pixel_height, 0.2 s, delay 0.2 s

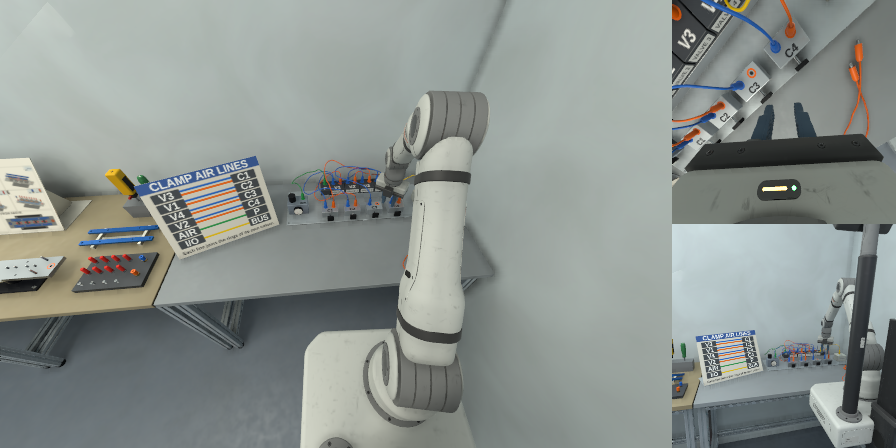R 212 628 655, 6 99 13, 85 2 -52, 29. Base. Camera 755, 0 76 65, 100 0 0

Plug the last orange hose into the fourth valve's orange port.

R395203123485532511500 B500500500
